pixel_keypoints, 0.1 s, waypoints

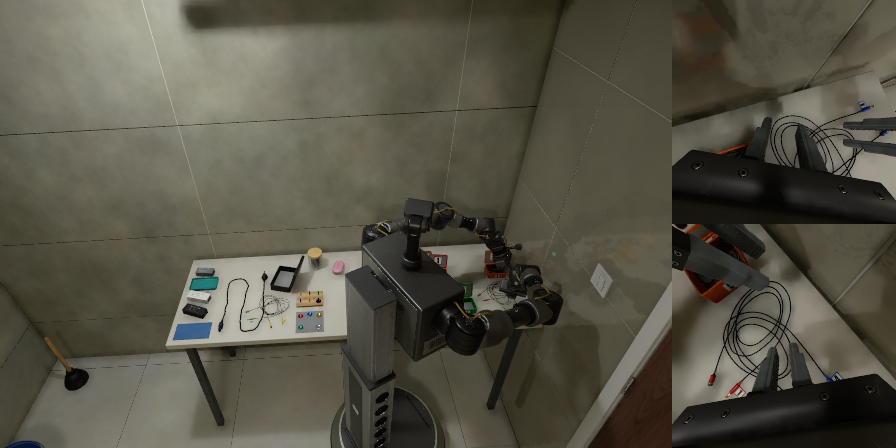R 801 324 1944, 21 44 87, 92 21 -33, 16. L 836 239 2014, 51 80 30, -46 56 -69, 34. Base. Camera 2318, -4 -79 -61

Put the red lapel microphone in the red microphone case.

R676592508668603507673605510 L663544499672579500674568500 B501500500
